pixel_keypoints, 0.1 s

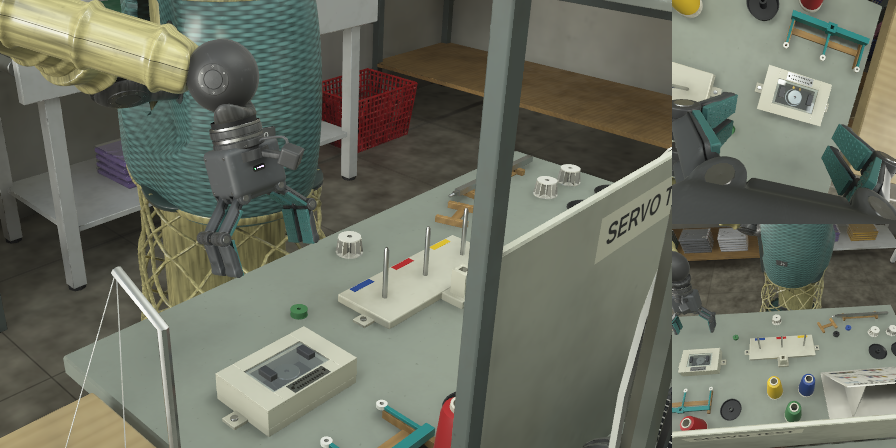R -86 43 1040, 22 95 23, -71 32 -63, 112. Camera 675, 1 -89 -45

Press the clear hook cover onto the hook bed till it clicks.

R404389504463502504387552507
